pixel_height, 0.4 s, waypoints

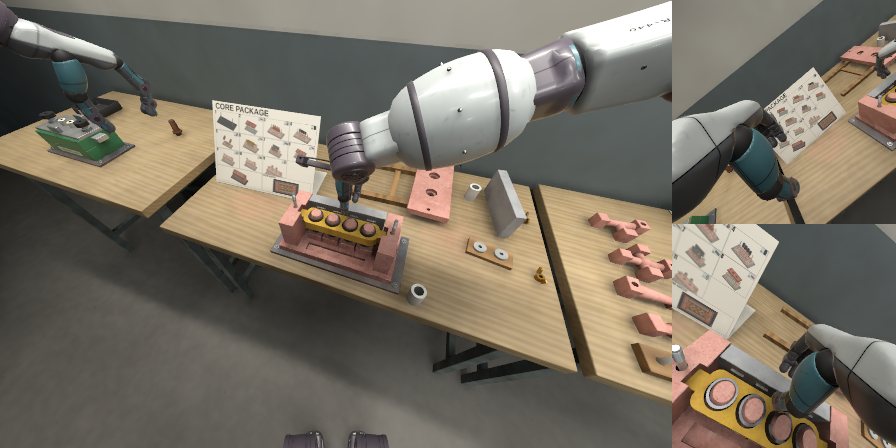R 35 465 456, -3 100 -7, 31 8 95, 37, tips 22 29 153, 29 86 154, 7 86 154. L -461 235 499, 1 100 -1, -49 0 -87, 69, tips 21 -13 153, 29 -103 155, 6 -103 155. Base. Head 0 51. Camera 618, 0 78 63, 100 0 0

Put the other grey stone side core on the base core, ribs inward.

R371191182503521499505t500499500i501502501m499502501 L127115382500500500499t500501500i500500500m500500500 B500500500
